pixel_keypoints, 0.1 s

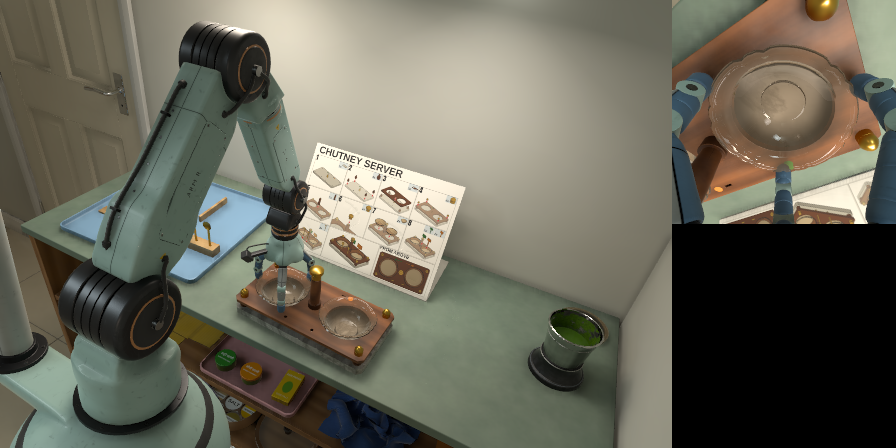R -124 143 1139, -8 82 56, -1 -56 83, 126, tips 0 -74 147, 61 34 147, -60 34 147. Base. Camera 831, 7 -82 -56

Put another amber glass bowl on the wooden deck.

R448528500445625494449557506t500489499i512508499m488507499
